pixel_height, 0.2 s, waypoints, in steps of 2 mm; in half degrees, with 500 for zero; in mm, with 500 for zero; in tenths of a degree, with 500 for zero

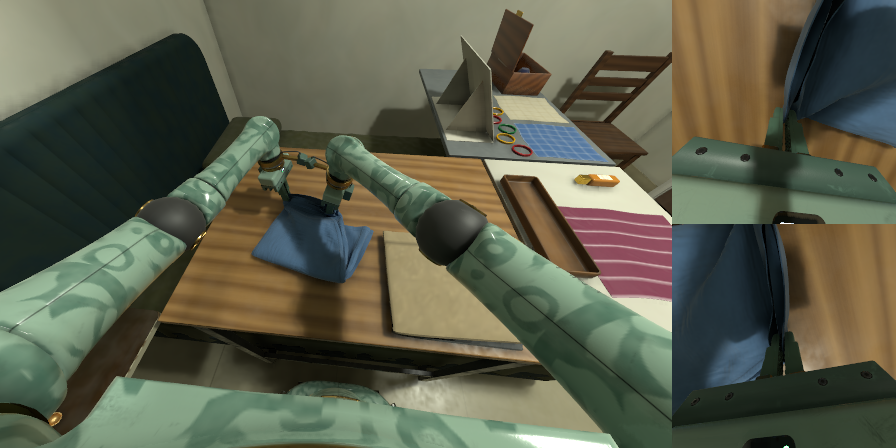R -18 508 447, -19 98 8, 25 -3 97, 5. L -156 504 500, 11 99 2, -27 5 -96, 6. Base. Camera 1325, 0 79 61, 100 0 0

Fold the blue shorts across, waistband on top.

R330208408500500500499 L285195410501500500499 B500500500
